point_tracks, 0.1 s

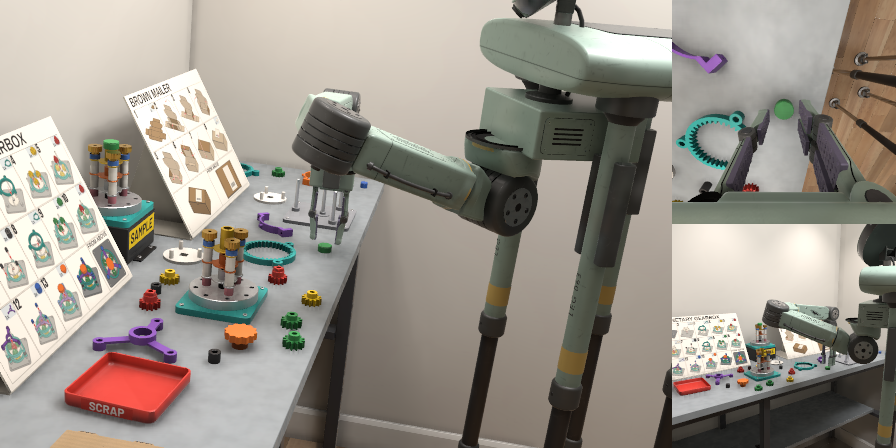R -18 14 1740, -11 95 31, 99 12 -3, 37. Base. Camera 600, 10 -94 -31
0: (332.2, 171.3, 1.703)
1: (311.3, 228.2, 1.740)
2: (340.0, 231.8, 1.739)
base: (0.000, 0.000, 0.000)

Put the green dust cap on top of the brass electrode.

0: (331.6, 177.6, 1.707)
1: (310.8, 234.3, 1.745)
2: (339.5, 237.8, 1.743)
